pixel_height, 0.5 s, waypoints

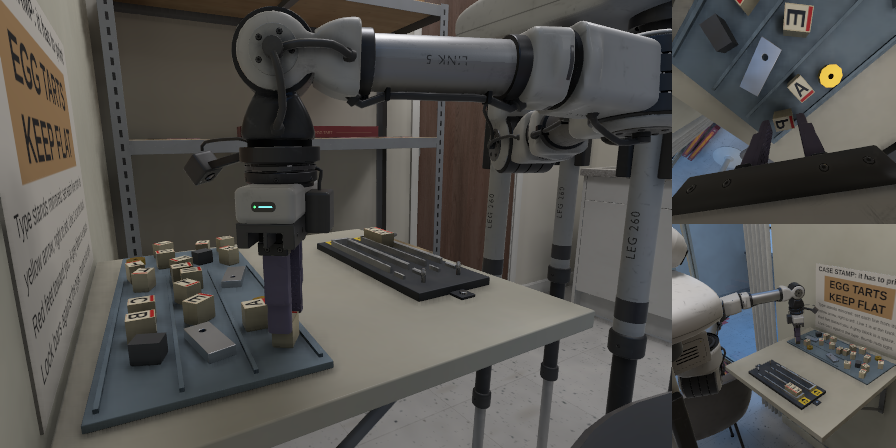R -50 152 353, -1 100 0, 12 0 99, 35. Base. Camera 194, 0 20 98, 100 2 0

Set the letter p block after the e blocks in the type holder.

R285316034500500500482 B500500500
